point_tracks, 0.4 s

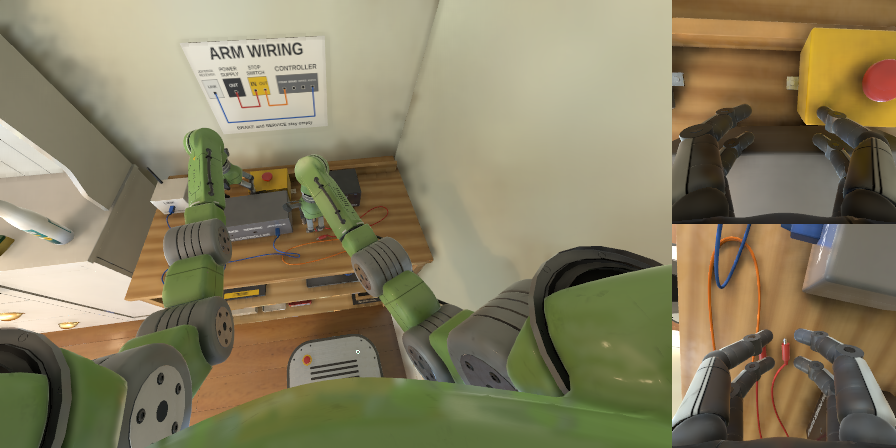R -89 0 803, -10 57 82, -39 -78 49, 23, tips 18 -19 147, 18 19 147, -18 19 146, -18 -20 147. L -360 -125 837, -3 35 94, 99 -12 7, 72, tips 18 44 147, 18 -44 147, -18 -44 147, -18 44 147. Base. Camera 739, 0 -53 -85
0: (310.8, 201.5, 0.704)
1: (312.3, 227.8, 0.792)
2: (308.3, 218.6, 0.813)
3: (0.018, -0.019, 0.147)
4: (0.018, 0.019, 0.147)
5: (-0.018, 0.019, 0.146)
6: (-0.018, -0.020, 0.147)
10: (224.6, 171.5, 0.724)
11: (251.1, 188.2, 0.840)
12: (225.9, 190.9, 0.833)
13: (0.018, 0.044, 0.147)
14: (0.018, -0.044, 0.147)
15: (-0.018, -0.044, 0.147)
16: (-0.018, 0.044, 0.147)
base: (0.000, 0.000, 0.000)

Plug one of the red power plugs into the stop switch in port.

0: (310.7, 201.5, 0.705)
1: (312.2, 227.8, 0.793)
2: (308.3, 218.6, 0.814)
10: (223.7, 178.1, 0.709)
11: (250.8, 194.5, 0.825)
12: (225.0, 197.3, 0.818)
15: (-0.018, -0.045, 0.147)
16: (-0.018, 0.045, 0.147)
base: (0.000, 0.000, -0.001)
